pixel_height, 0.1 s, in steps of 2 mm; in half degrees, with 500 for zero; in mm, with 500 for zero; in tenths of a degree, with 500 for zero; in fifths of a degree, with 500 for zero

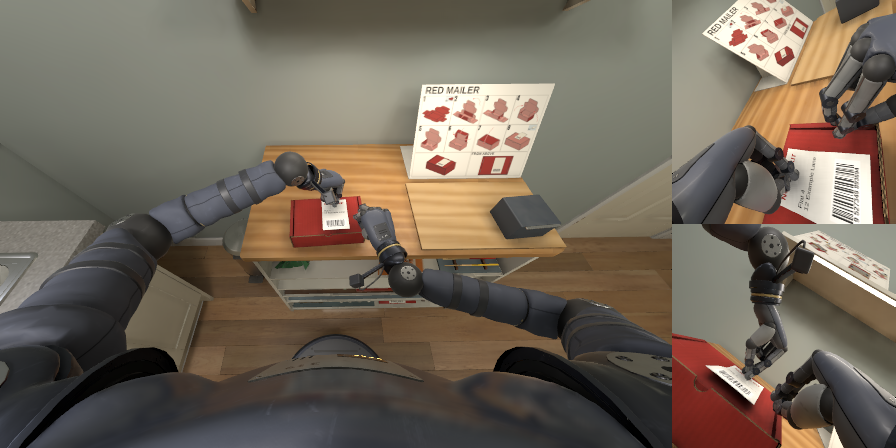R 65 521 359, -24 67 70, -22 -74 63, 0, tips 15 42 124, 23 50 126, 6 51 125, -10 40 62, -21 40 56. L -10 536 427, 1 100 1, -72 1 -70, 0, tips 14 -47 118, 25 -45 124, 3 -45 123, -10 -42 60, -22 -40 55. Base. Head 0 57. Camera 1496, 0 84 54, 100 0 0

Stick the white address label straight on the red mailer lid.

R358218482494500498500t500503499i500499499m500499500r499501499l500500500 L331204474499500501500t495505501i505492503m498493504r500500500l501500499 B500500500
